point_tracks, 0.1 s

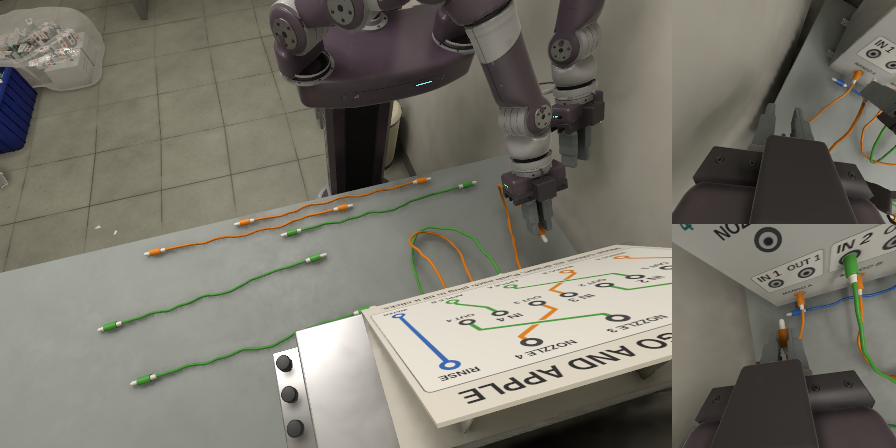R 400 1 694, 36 82 44, -93 34 13, 14. L 498 -139 732, 33 82 47, -85 47 -23, 25. Base. Camera 1625, -4 -49 -87
0: (530.7, 169.4, 0.641)
1: (546.6, 220.5, 0.692)
2: (529.1, 226.4, 0.696)
10: (573.6, 99.4, 0.676)
11: (566.7, 160.9, 0.726)
12: (581.9, 151.6, 0.737)
base: (0.000, 0.000, 0.000)

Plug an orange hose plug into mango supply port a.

0: (536.7, 187.6, 0.647)
1: (549.2, 238.2, 0.698)
2: (539.1, 241.7, 0.700)
10: (573.6, 99.3, 0.676)
11: (566.7, 160.8, 0.727)
12: (581.8, 151.4, 0.737)
